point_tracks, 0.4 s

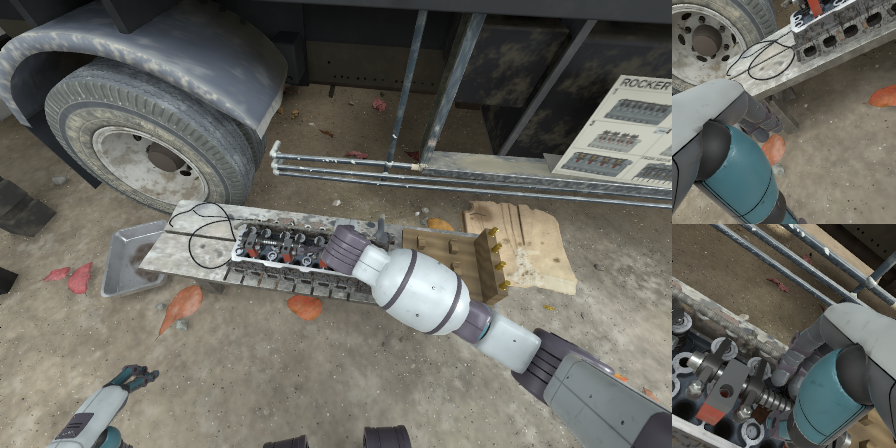R 22 80 786, 1 56 83, 18 -82 55, 27, tips 21 35 153, 34 81 154, 9 82 154. L -431 412 562, 0 57 82, 10 82 -57, 119, tips 21 13 152, 30 -130 154, 6 -130 154. Base. Head -6 55. Camera 1189, 0 -57 -82
0: (342.9, 227.7, 0.687)
1: (340.9, 255.8, 0.773)
2: (343.4, 242.5, 0.799)
3: (0.021, 0.035, 0.153)
4: (0.034, 0.081, 0.154)
5: (0.009, 0.082, 0.154)
10: (95.5, 413.8, 0.463)
11: (126.1, 453.8, 0.522)
12: (147.5, 374.9, 0.601)
13: (0.021, 0.013, 0.152)
14: (0.030, -0.130, 0.154)
15: (0.006, -0.130, 0.154)
base: (0.000, 0.000, 0.000)
head: (-0.100, 0.965)

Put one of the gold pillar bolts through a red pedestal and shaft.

0: (343.2, 219.0, 0.655)
1: (341.1, 249.5, 0.742)
2: (343.7, 235.7, 0.768)
3: (0.021, 0.034, 0.153)
5: (0.009, 0.082, 0.155)
10: (95.4, 413.8, 0.463)
11: (126.0, 453.9, 0.522)
12: (147.5, 374.9, 0.601)
